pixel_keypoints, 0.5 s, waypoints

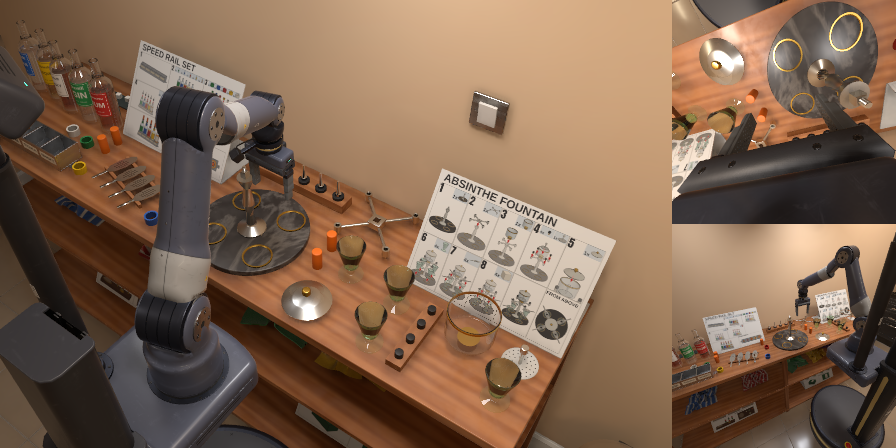R -153 -90 1581, 0 71 70, -82 -41 41, 88. Base. Camera 1290, 0 -71 -71

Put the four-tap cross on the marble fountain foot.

R490404555506470554477448550 B500500500
